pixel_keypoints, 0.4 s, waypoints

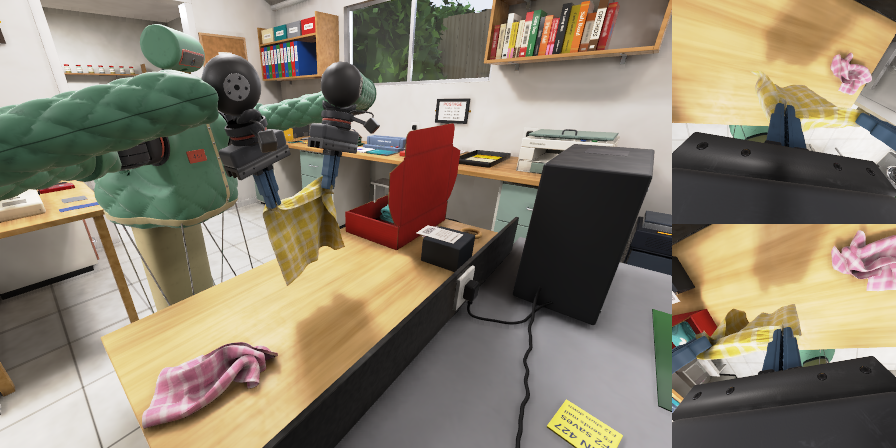R -123 -46 592, 19 82 54, -67 51 -54, 2. L -17 -91 690, -14 96 22, -68 7 -73, 2. Base. Camera 468, -2 -92 -39

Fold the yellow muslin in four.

R415374500441458502431468497 L500356501487438497496438505
